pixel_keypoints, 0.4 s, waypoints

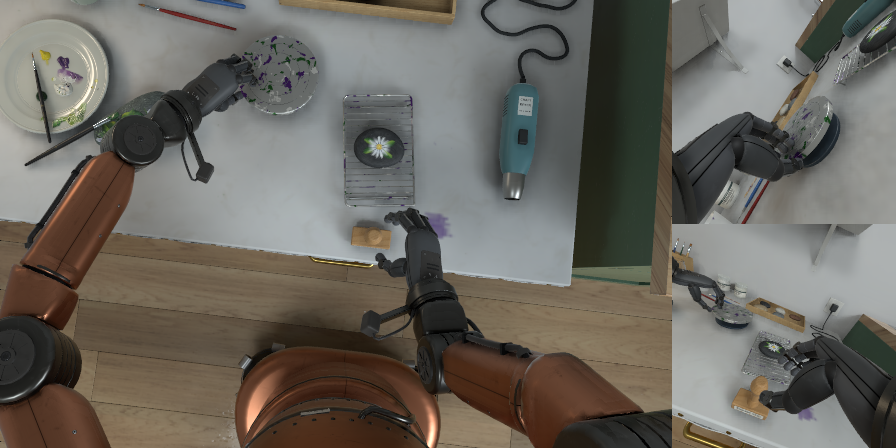R 73 22 817, -44 -19 88, 29 -96 -6, 43, tips 13 11 104, 18 67 105, 3 67 105, -10 68 102. L -145 -215 901, 29 -24 93, -62 70 37, 17, tips 12 -24 105, 18 -53 105, 4 -54 105, -11 -53 102. Camera 922, 0 -9 -100

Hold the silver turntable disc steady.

R600551500544554500557488500t500500500i500500500m500500500r500500500 L364284482398294482407275486t504490498i500500499m500502500r500500500
